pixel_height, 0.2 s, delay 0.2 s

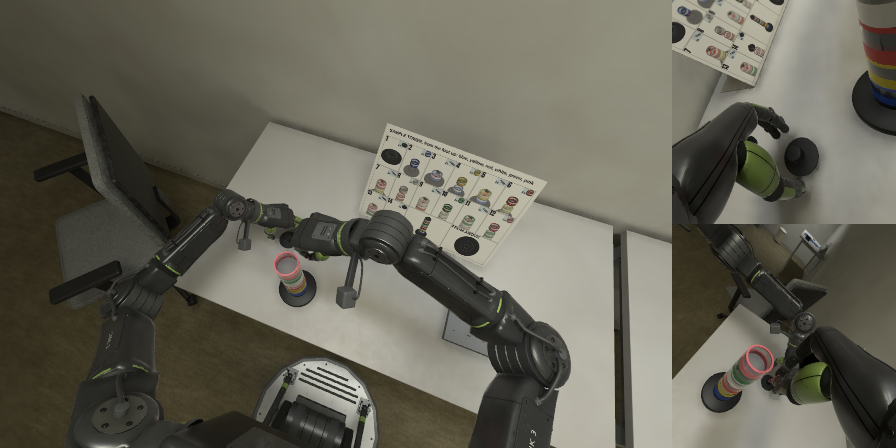R -55 586 212, -14 99 5, -91 -15 39, 0, tips 15 42 124, 17 53 125, 7 45 63, -10 42 56, -22 41 51. L -154 833 369, 0 100 0, -98 0 -21, 65, tips 15 -7 124, 24 -87 125, 6 -86 125, -10 -40 66, -21 -39 59. Base. Camera 877, 0 90 44, 100 0 0

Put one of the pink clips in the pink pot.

R277247297501478503500t501510496i501490497m500500500r500500500l501500500 L285233044500500500499t500501500i500499500m500500500r500500500l500500500 B500500500
